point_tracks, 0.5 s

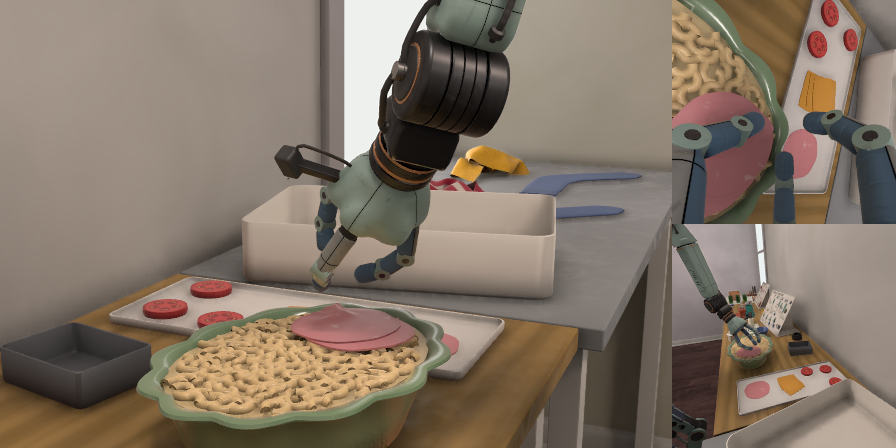R 3 39 923, -35 59 73, 54 -51 67, 39, tips 0 -28 147, 23 14 147, -23 14 147. Base. Camera 385, 0 -97 -23
0: (384.8, 186.4, 0.836)
1: (321.7, 278.3, 0.903)
2: (353.3, 246.4, 0.943)
3: (0.000, -0.028, 0.147)
4: (0.023, 0.014, 0.147)
5: (-0.023, 0.014, 0.147)
base: (0.000, 0.000, 0.000)

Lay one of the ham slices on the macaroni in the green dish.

0: (381.7, 195.9, 0.850)
1: (309.2, 290.0, 0.903)
2: (330.3, 256.1, 0.948)
3: (0.000, -0.027, 0.147)
